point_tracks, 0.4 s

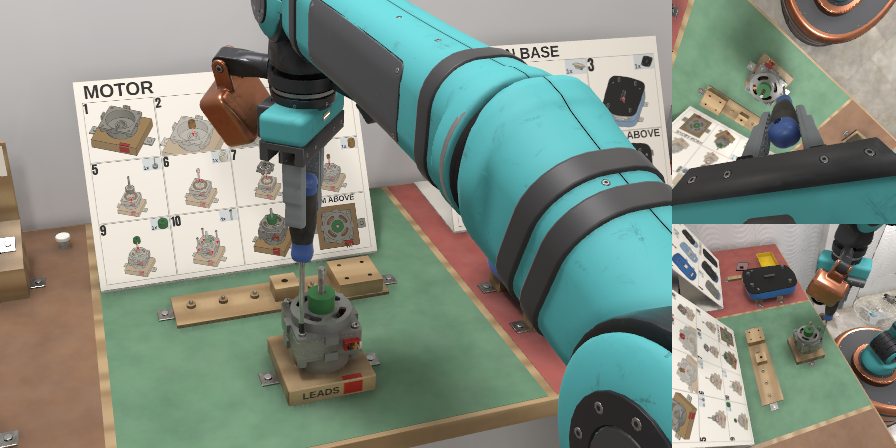R -34 -18 850, -2 87 49, -36 45 -82, 33. Camera 655, 2 -87 -49
0: (302.7, 98.0, 0.791)
1: (312.2, 195.0, 0.871)
2: (292.7, 216.7, 0.828)

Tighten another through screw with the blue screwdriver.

0: (303.2, 96.5, 0.795)
1: (297.8, 200.4, 0.860)
2: (309.2, 207.8, 0.846)
